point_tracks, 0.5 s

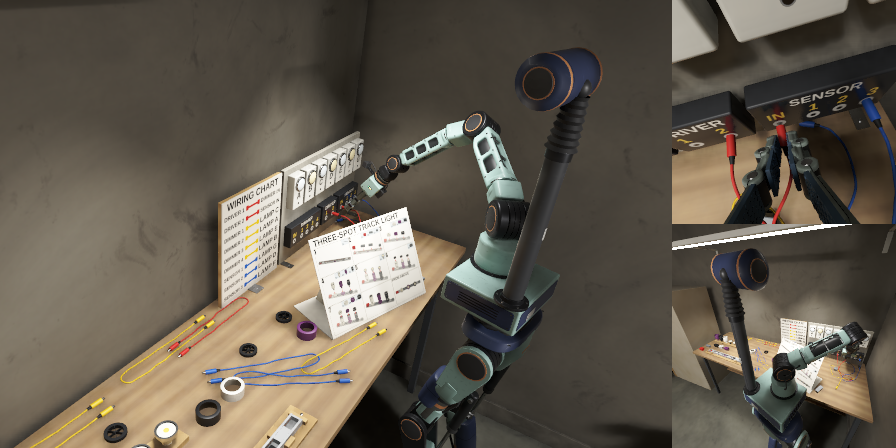R 56 -73 2084, -60 52 61, 48 -37 79, 11. Base. Camera 1036, 10 -87 -48
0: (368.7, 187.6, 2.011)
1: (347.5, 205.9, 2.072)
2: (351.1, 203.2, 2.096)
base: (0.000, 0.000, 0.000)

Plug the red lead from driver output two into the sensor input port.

0: (365.5, 186.6, 2.015)
1: (344.4, 204.3, 2.079)
2: (347.4, 202.1, 2.099)
